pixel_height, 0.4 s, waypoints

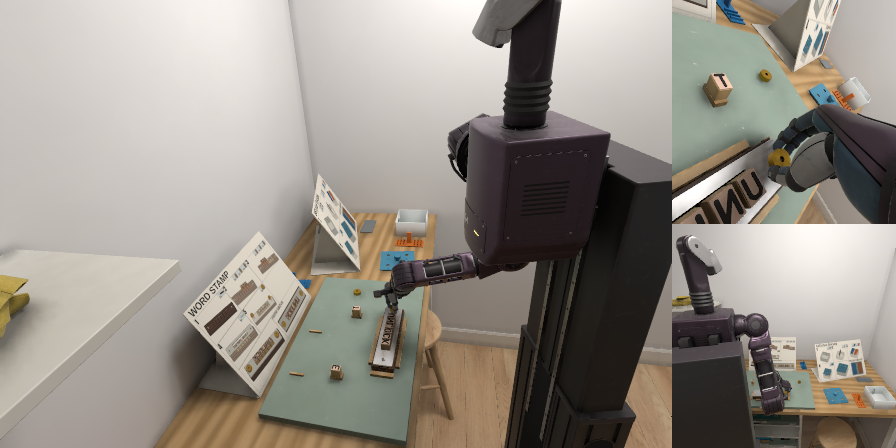R 92 770 931, 0 100 0, -15 0 99, 17, tips 11 25 104, 20 53 105, 5 56 105, -9 36 47, -18 35 42. Base. Camera 835, -5 45 89, 99 11 0

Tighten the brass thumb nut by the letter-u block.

R391303075500445500513t501492500i500508500m500507499r500498502l500500502 B500500500
